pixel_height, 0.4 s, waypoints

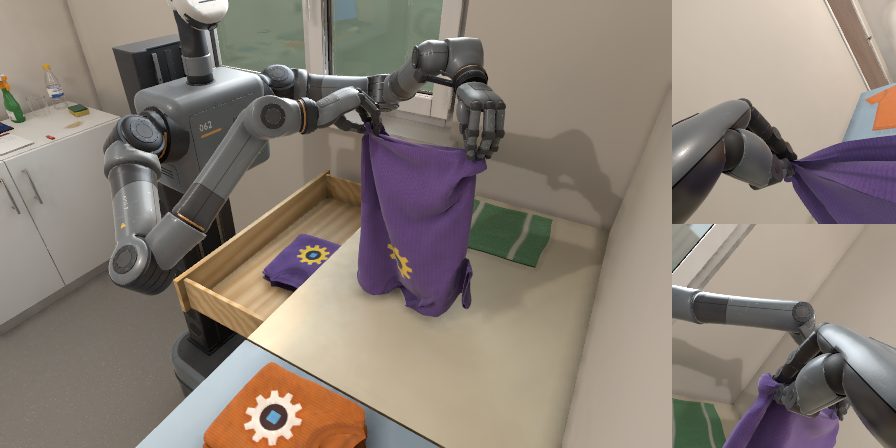R 60 346 849, 65 70 30, 64 -72 28, 0, tips 14 38 123, 24 50 125, 6 52 125, -13 47 121. L 243 351 731, -3 88 -48, -15 47 87, 0, tips 15 -40 124, 24 -52 125, 6 -51 124, -13 -47 121. Base. Camera 911, -1 57 82, 100 2 0

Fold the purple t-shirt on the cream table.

R367125564t509539478i498475486m500487493r500500500 L475140580501501489500t508461478i498526487m500512493r500500500 B500500500
